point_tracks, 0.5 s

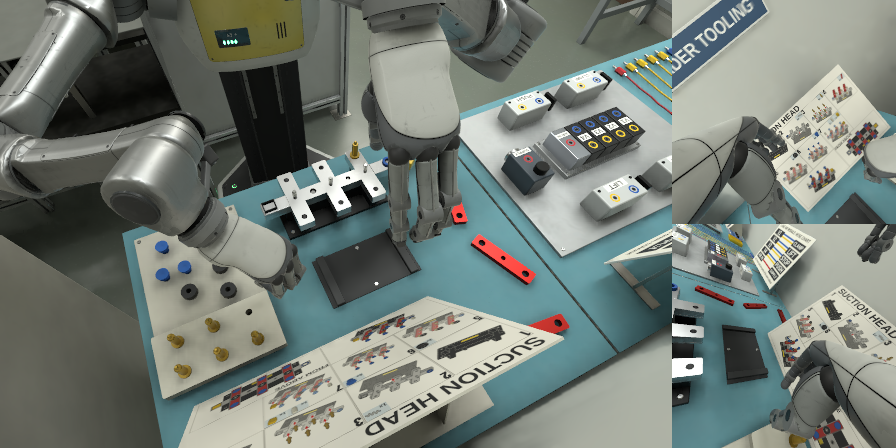R -93 77 574, 1 50 87, 94 29 -18, 18, tips 15 27 134, 16 76 135, 7 47 80, -11 44 71. L 55 -43 394, 0 51 86, -25 -83 49, 104, tips 9 10 133, 25 -112 135, 7 -113 135, -11 -113 131. Base. Camera 642, 0 -51 -86
0: (260.1, 236.7, 0.470)
1: (263.2, 269.3, 0.577)
2: (286.1, 277.2, 0.571)
3: (0.015, 0.027, 0.134)
4: (0.016, 0.076, 0.135)
5: (0.007, 0.047, 0.080)
6: (-0.011, 0.044, 0.071)
10: (405.5, 89.1, 0.290)
11: (369.8, 140.0, 0.424)
12: (407.9, 232.1, 0.363)
13: (0.009, 0.010, 0.133)
14: (0.025, -0.112, 0.135)
15: (0.007, -0.113, 0.135)
16: (-0.011, -0.113, 0.131)
base: (0.000, 0.000, 0.000)

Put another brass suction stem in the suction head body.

0: (227.6, 299.1, 0.449)
1: (236.3, 322.2, 0.555)
2: (259.9, 331.2, 0.548)
3: (0.014, 0.027, 0.134)
4: (0.016, 0.075, 0.135)
5: (0.006, 0.048, 0.080)
6: (-0.011, 0.043, 0.071)
10: (405.6, 89.4, 0.290)
11: (369.7, 140.1, 0.424)
12: (407.8, 232.2, 0.363)
